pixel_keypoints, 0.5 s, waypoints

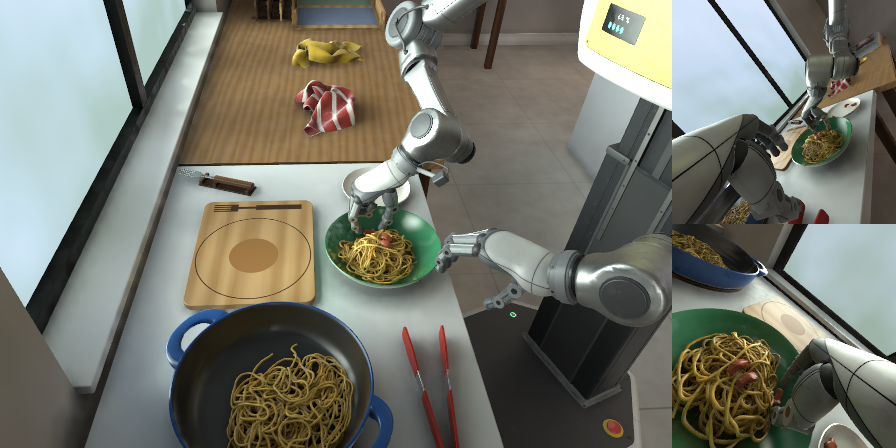R 71 6 1021, -2 76 65, -99 8 -13, 19, tips 14 26 134, 16 75 135, 7 47 80, -11 43 71. L 206 83 747, -33 50 80, 67 72 -17, 69, tips 12 -8 134, 25 -94 135, 6 -94 135, -12 -94 131. Base. Camera 705, 2 -76 -65

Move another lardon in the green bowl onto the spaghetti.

R537435503543504504522507503t500500500i499501500m500500499r500500500 L685526500t500500500i500499500m500500500r500500500 B500500500
